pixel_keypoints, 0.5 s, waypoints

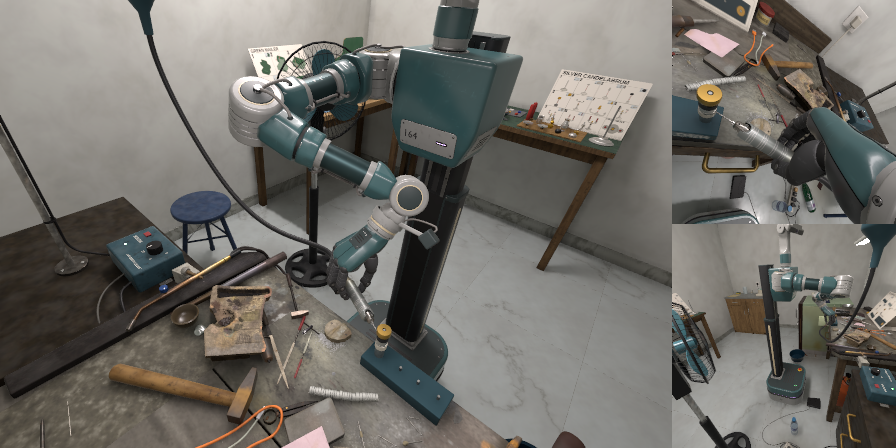R 35 135 678, -4 82 57, -91 20 -35, 20, tips 15 29 124, 21 64 125, 4 64 126, -13 62 122, -27 61 109. Base. Camera 1371, 5 -81 -58

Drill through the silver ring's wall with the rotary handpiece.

R500513549504578540493583549t500519494i500490497m501493498r501496499 B500500500
